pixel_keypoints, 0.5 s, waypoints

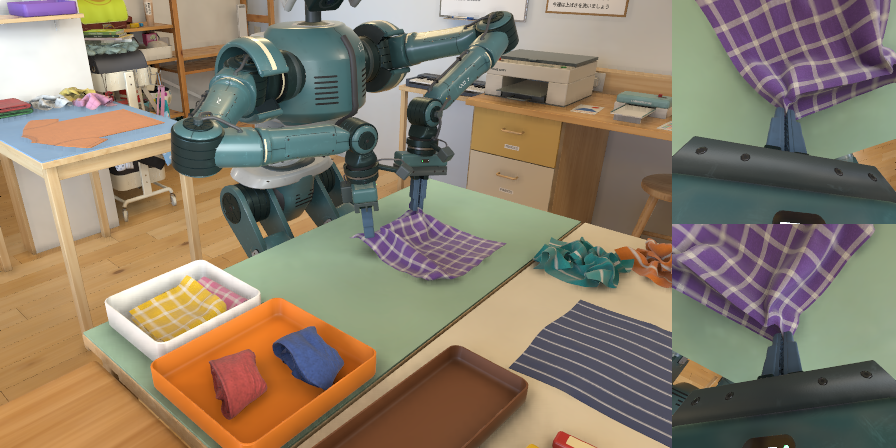R 68 13 1174, 13 86 49, 2 49 -87, 2. L 184 -43 1289, -4 95 31, -96 5 -26, 2. Base. Camera 565, -1 -91 -42

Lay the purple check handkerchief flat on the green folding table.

R509443535516512535517522531 L568404530558480529570480530 B500500500
